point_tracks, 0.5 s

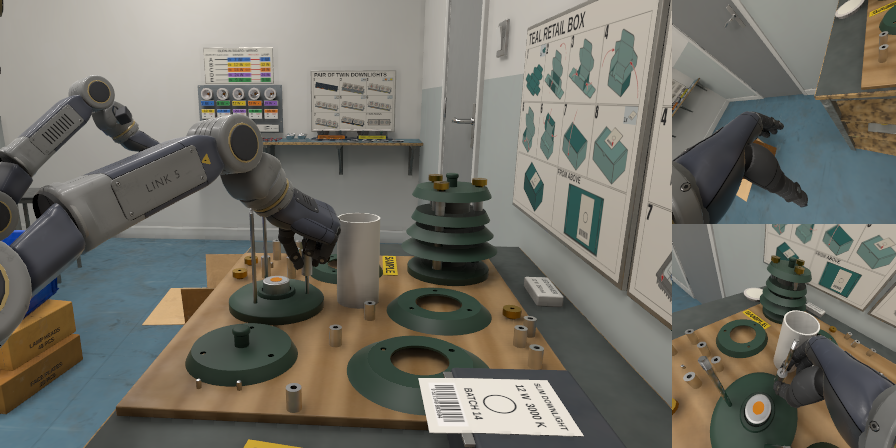R -44 54 746, -10 79 61, 96 -9 27, 1, tips 15 36 124, 17 60 126, 7 45 62, -10 43 56, -22 42 51. L -383 -69 1097, 0 97 24, -79 15 -60, 96, tips 15 12 123, 21 -106 124, 4 -106 125, -13 -107 122, -28 -104 102. Base. Camera 321, 0 -97 -25
0: (311.1, 192.7, 0.673)
1: (298.6, 260.3, 0.743)
2: (312.5, 258.8, 0.749)
3: (0.015, 0.036, 0.124)
4: (0.017, 0.060, 0.126)
5: (0.007, 0.045, 0.062)
6: (-0.010, 0.043, 0.056)
7: (-0.022, 0.042, 0.051)
10: (154.8, 135.8, 1.068)
11: (132.4, 194.5, 1.063)
12: (185.3, 188.5, 1.132)
13: (0.015, 0.012, 0.123)
14: (0.021, -0.106, 0.124)
15: (0.004, -0.106, 0.125)
16: (-0.013, -0.107, 0.122)
17: (-0.028, -0.104, 0.102)
base: (0.000, 0.000, 0.000)

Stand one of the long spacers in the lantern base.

0: (311.5, 208.8, 0.678)
1: (299.3, 274.5, 0.748)
2: (312.7, 273.0, 0.753)
3: (0.018, 0.057, 0.116)
4: (0.020, 0.038, 0.116)
6: (-0.010, 0.043, 0.055)
10: (154.9, 135.8, 1.068)
11: (132.5, 194.6, 1.063)
12: (185.4, 188.5, 1.132)
